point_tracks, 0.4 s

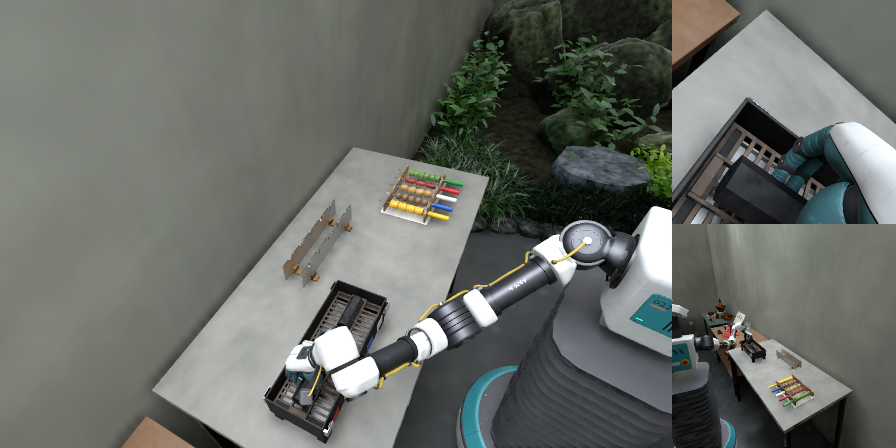R -65 378 906, 17 74 65, -88 -18 44, 32, tips 15 23 124, 23 70 125, 6 70 125, -10 43 56, -22 42 51. Base. Camera 1030, -6 -72 -69
0: (295.9, 354.8, 0.828)
1: (317.1, 384.8, 0.894)
2: (298.5, 376.8, 0.917)
3: (0.015, 0.023, 0.124)
4: (0.023, 0.070, 0.125)
5: (0.006, 0.070, 0.125)
6: (-0.010, 0.043, 0.056)
7: (-0.022, 0.042, 0.051)
base: (0.000, 0.000, 0.000)

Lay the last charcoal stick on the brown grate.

0: (296.7, 358.5, 0.840)
1: (314.9, 386.8, 0.909)
2: (301.9, 381.1, 0.925)
3: (0.016, 0.040, 0.120)
4: (0.023, 0.062, 0.123)
5: (0.006, 0.062, 0.123)
